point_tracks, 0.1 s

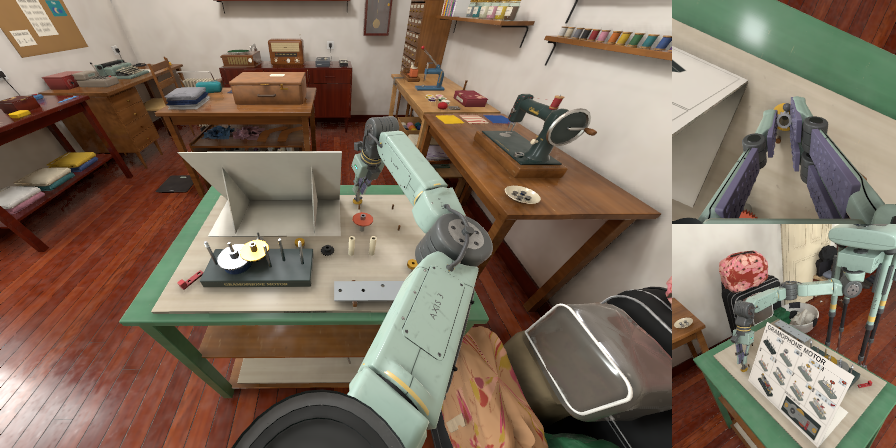R 80 -126 841, -16 47 87, 91 -28 31, 12. Camera 1315, 0 -74 -67
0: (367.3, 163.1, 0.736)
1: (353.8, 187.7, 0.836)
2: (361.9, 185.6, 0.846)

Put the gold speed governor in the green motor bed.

0: (367.7, 158.2, 0.725)
1: (354.5, 183.6, 0.825)
2: (361.8, 181.8, 0.834)
